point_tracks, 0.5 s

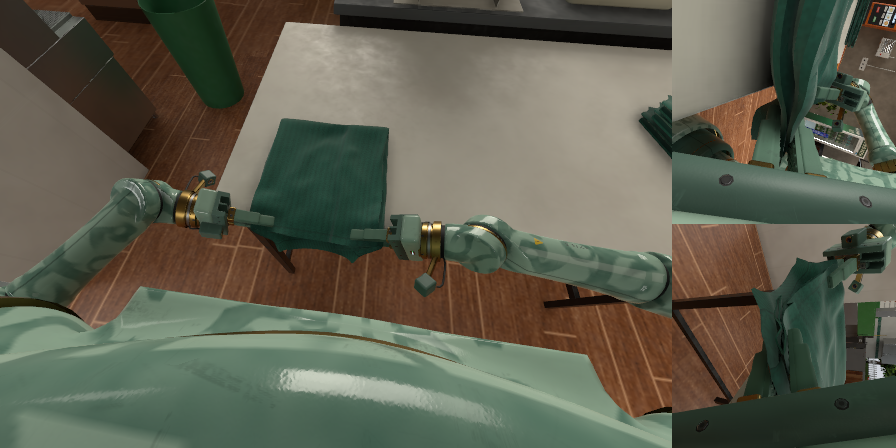R 45 26 451, -89 -3 45, -40 -42 -81, 10. L -140 -3 459, 93 17 33, 37 -33 -87, 8. Base. Head 8 66. Camera 436, 0 -41 -91
0: (420.8, 239.5, 0.397)
1: (359.6, 238.6, 0.463)
2: (354.9, 233.0, 0.439)
10: (200.8, 210.5, 0.420)
11: (267.3, 219.4, 0.447)
12: (265.9, 223.9, 0.472)
base: (0.000, 0.000, 0.000)
head: (0.141, 1.150)

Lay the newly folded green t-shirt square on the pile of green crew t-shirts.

0: (421.7, 238.3, 0.394)
1: (359.4, 237.8, 0.457)
2: (355.6, 232.5, 0.437)
10: (199.7, 208.7, 0.417)
11: (266.6, 218.2, 0.445)
12: (265.4, 222.8, 0.466)
